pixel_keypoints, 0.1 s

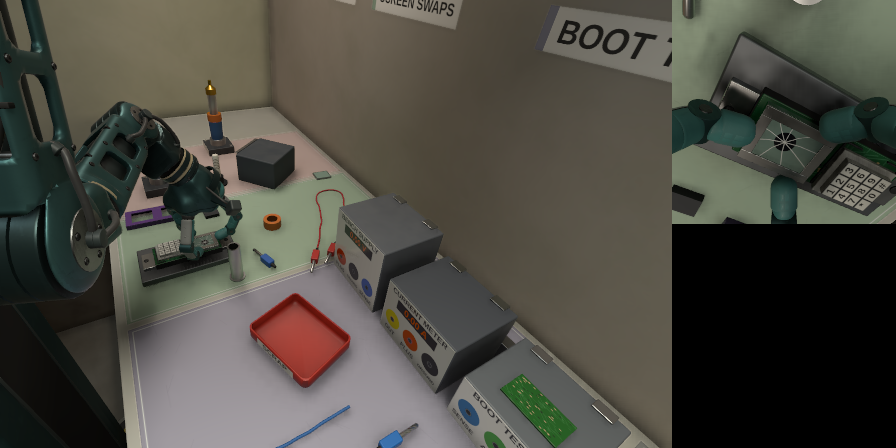R -250 36 653, -7 79 61, -87 25 -43, 46, tips 0 -28 137, 28 16 137, -29 17 138. Base. Camera 468, 7 -79 -61

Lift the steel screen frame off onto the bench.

R357445498382520493355531504t500507497i491495495m509495495 B500500500
